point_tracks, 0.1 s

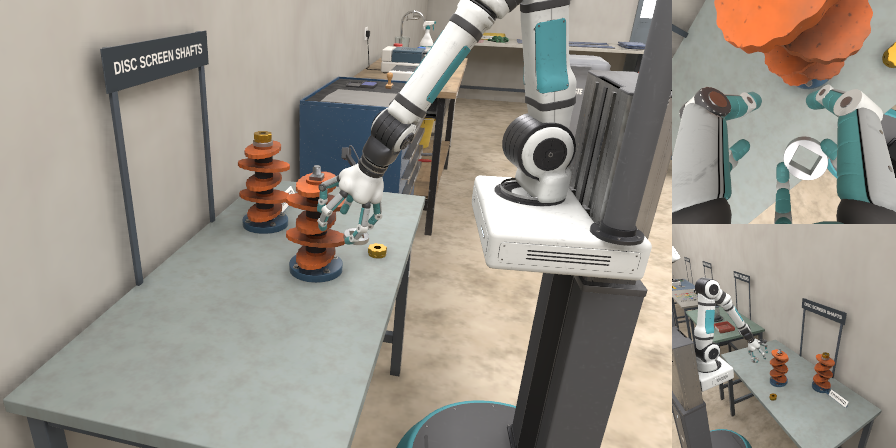R 11 -7 1244, -41 72 56, 79 59 -18, 93, tips 0 -53 146, 50 -17 147, 34 44 147, -34 44 147, -50 -16 147. Base. Camera 703, 2 -91 -41
0: (363.1, 179.3, 1.177)
1: (320.1, 205.5, 1.255)
2: (359.7, 235.0, 1.234)
3: (0.000, -0.053, 0.146)
4: (0.050, -0.017, 0.147)
5: (0.034, 0.044, 0.147)
6: (-0.034, 0.044, 0.147)
7: (-0.050, -0.016, 0.147)
base: (0.000, 0.000, 0.000)

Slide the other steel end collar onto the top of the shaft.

0: (358.8, 158.2, 1.172)
1: (319.1, 187.5, 1.250)
2: (353.1, 213.1, 1.230)
4: (0.051, -0.016, 0.147)
5: (0.018, 0.038, 0.145)
6: (-0.019, 0.038, 0.145)
